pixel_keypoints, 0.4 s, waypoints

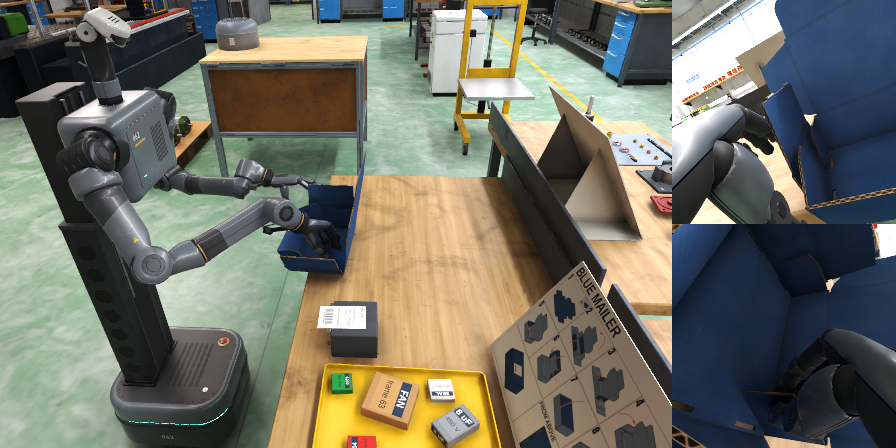R -23 89 1344, 45 86 22, 50 -45 73, 0, tips 17 38 123, 24 54 124, 6 53 125, -13 53 121. L -109 -75 1550, 53 79 30, -85 51 14, 93, tips 17 8 123, 29 -102 125, 6 -102 124, -18 -102 121. Base. Camera 843, -4 -85 -53

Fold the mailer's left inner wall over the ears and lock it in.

R473493500489548498494541503t503511496i500497498m500496498r500497499 L450430481455484491483460494t500500500i500500500m500501500r500500500 B500500499
